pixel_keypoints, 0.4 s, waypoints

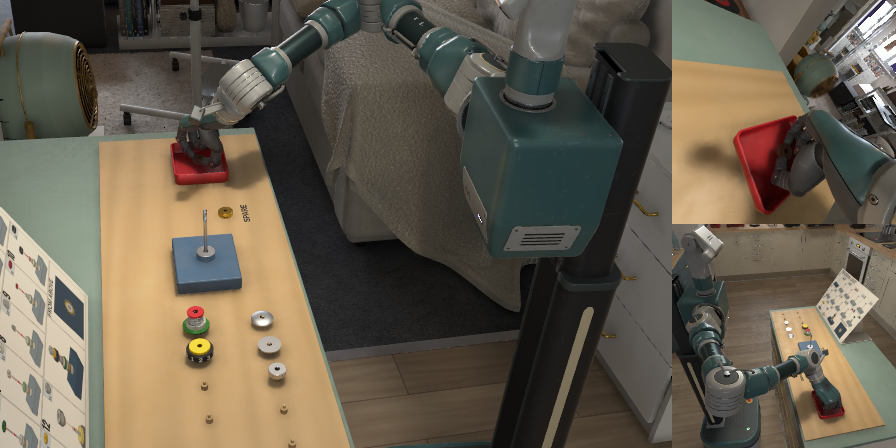R -260 -116 1646, -7 81 58, -78 -41 48, 10, tips 18 29 107, 18 64 108, 6 44 66, -10 42 58, -21 41 53. Base. Camera 894, 7 -81 -58

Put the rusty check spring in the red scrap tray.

R362330503370419502357408504t500497500i500503500m500500500r500500499l500500500 B500500500
